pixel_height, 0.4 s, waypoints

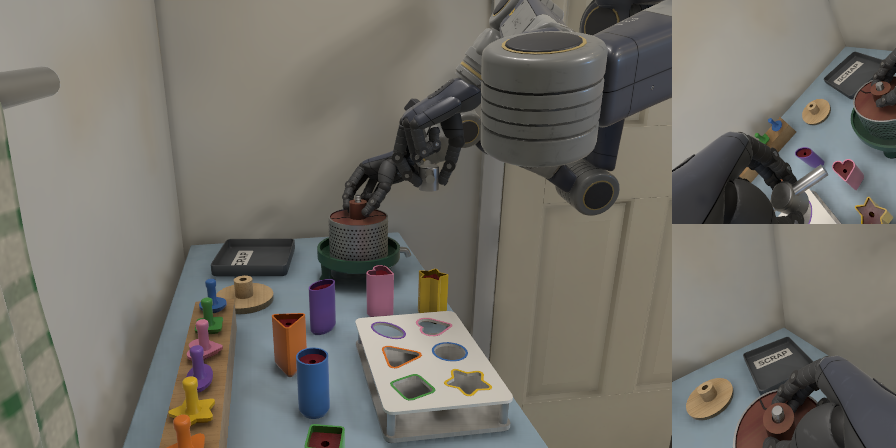R 35 302 982, -49 74 -46, -69 0 73, 28, tips 15 24 125, 24 66 126, 6 68 126, -10 40 66, -22 39 60. L 126 192 770, 0 100 0, 99 0 -13, 21, tips 15 -26 124, 24 -63 126, 6 -61 125, -10 -42 56, -22 -42 51. Base. Camera 444, -1 32 95, 100 2 0

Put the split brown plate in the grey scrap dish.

R357202148500500500483t501512496i499493497m500491497r500500497l501500497 L426174251500501499486t500488497i499508497m500505498r500500500l500500500 B500500500
